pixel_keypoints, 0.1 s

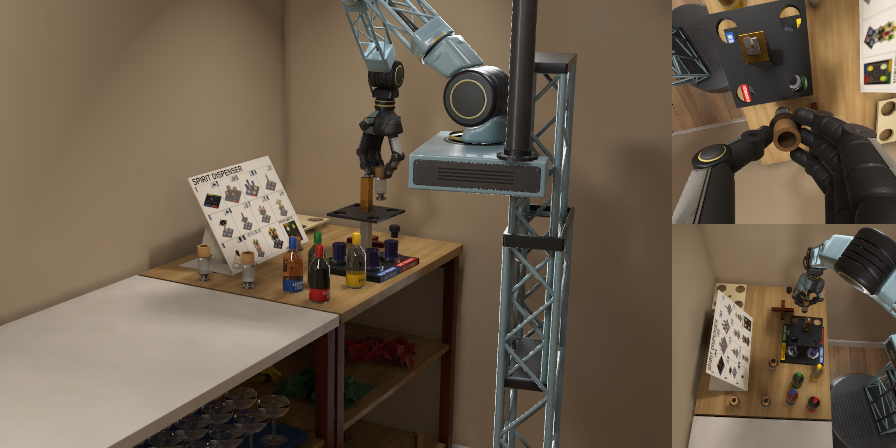R 135 -161 2942, -3 97 26, -71 -20 68, 29, tips 0 -25 175, 30 21 177, 0 27 178, -30 20 177. Base. Camera 827, 1 -97 -24

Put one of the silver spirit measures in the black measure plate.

R531350493534413495525410491t500506499i500499500m500491498r500499500
